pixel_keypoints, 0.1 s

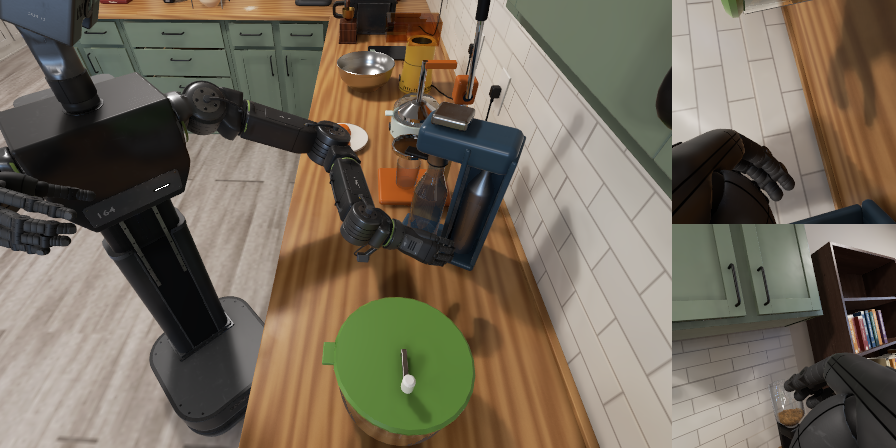R -291 -20 412, 89 15 43, 37 31 -88, 81, tips 13 -10 103, 18 89 104, 3 90 105, -11 90 102, -24 88 86. L 226 62 826, 66 3 75, -66 -46 60, 33, tips 13 -16 104, 18 -62 105, 3 -62 105, -10 -63 102, -23 -64 92. Camera 764, -1 -70 -72

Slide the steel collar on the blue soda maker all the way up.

R117441500251456500229491500 L573539501590520501612539497t500500500i500500500r500500500l500500500
